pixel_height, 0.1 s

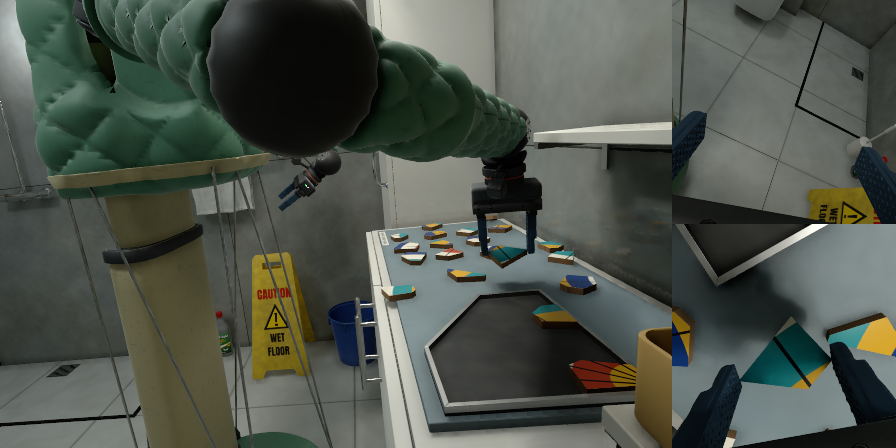R 291 222 706, 6 100 8, -96 3 29, 67. L -206 182 1370, -84 55 1, -12 -20 97, 110. Camera 305, -2 20 98, 99 11 0

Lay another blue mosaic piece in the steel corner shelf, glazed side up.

R501254082503538509492 L281200122
